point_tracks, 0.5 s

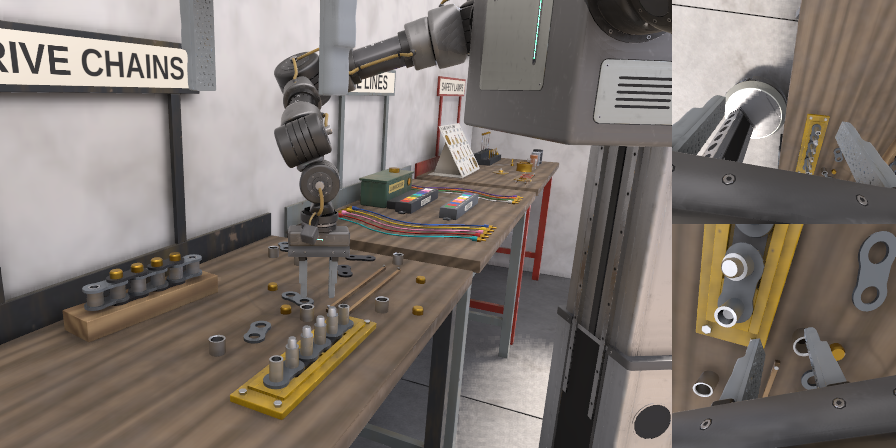R -34 125 979, -3 97 25, -100 -1 -7, 41. L -52 -104 362, -2 97 25, -83 -16 53, 110. Base. Camera 440, 3 -97 -25
0: (318.0, 227.8, 0.949)
1: (332.7, 289.3, 0.981)
2: (300.6, 289.3, 0.977)
10: (258.7, -121.3, 0.331)
11: (196.7, 73.5, 0.397)
12: (338.8, 75.1, 0.327)
base: (0.000, 0.000, 0.000)

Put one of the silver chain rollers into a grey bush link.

0: (310.6, 231.8, 0.971)
1: (324.5, 294.1, 0.992)
2: (295.0, 289.6, 1.010)
10: (258.6, -121.8, 0.332)
11: (196.6, 73.0, 0.397)
12: (338.7, 74.6, 0.328)
